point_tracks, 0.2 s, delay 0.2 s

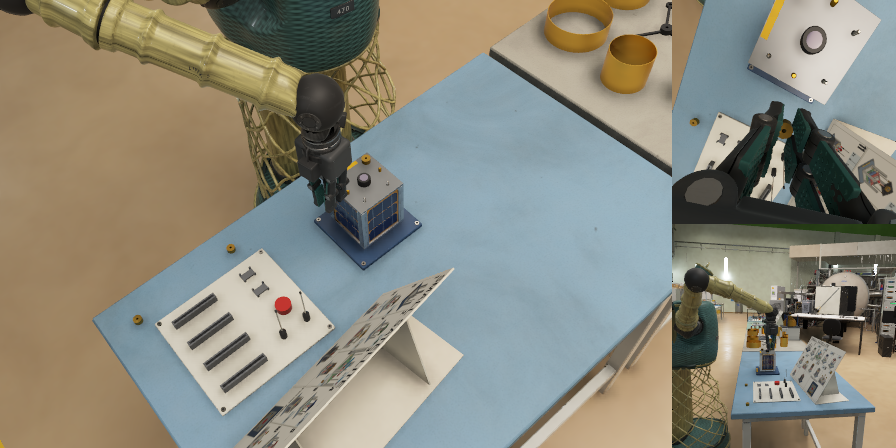R -11 -53 1230, 8 57 82, 78 48 -41, 13. Base. Camera 2056, -8 -57 -82
0: (322.4, 149.5, 1.132)
1: (321.9, 189.2, 1.237)
2: (336.2, 197.7, 1.223)
base: (0.000, 0.000, 0.000)

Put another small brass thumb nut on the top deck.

0: (341.1, 135.4, 1.121)
1: (340.6, 180.8, 1.221)
2: (352.0, 180.6, 1.219)
